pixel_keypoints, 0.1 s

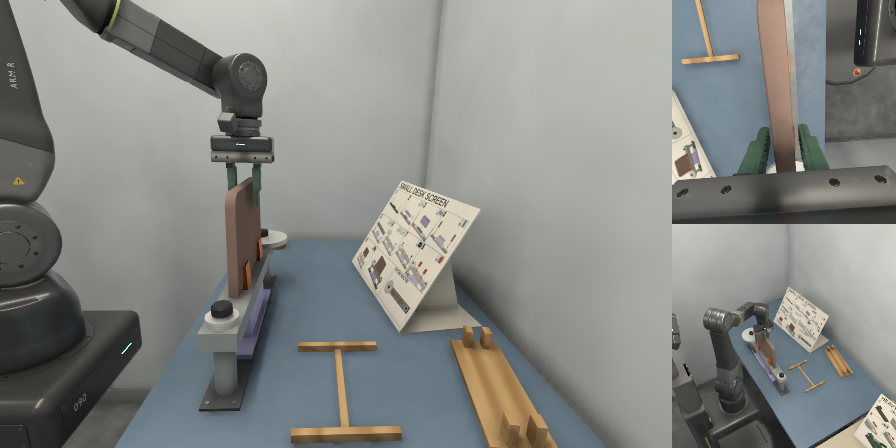R -179 -49 691, -3 97 25, -100 -1 -6, 32. Base. Camera 405, 3 -97 -25

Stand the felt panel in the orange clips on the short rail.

R406350491 B500500500
